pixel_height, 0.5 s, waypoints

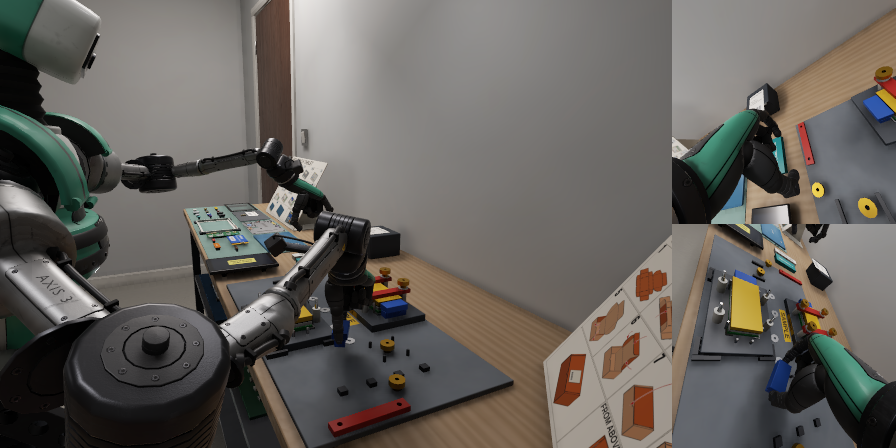R 10 333 640, 1 100 0, 13 0 99, 30, tips 15 15 124, 15 75 125, 7 45 63, -10 42 56, -22 42 51. L -62 253 1038, 1 100 1, -82 1 -57, 36, tips 16 -9 118, 16 -78 109, 6 -43 75, -10 -40 66, -21 -39 60. Base. Camera 400, 0 23 97, 100 -1 0

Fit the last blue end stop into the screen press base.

R318313077501567499485t501515498i501486498m500500501r500499501l500500500 L311226147500500500484t501487488i502513498m500500498r500500499l499500500 B500500500
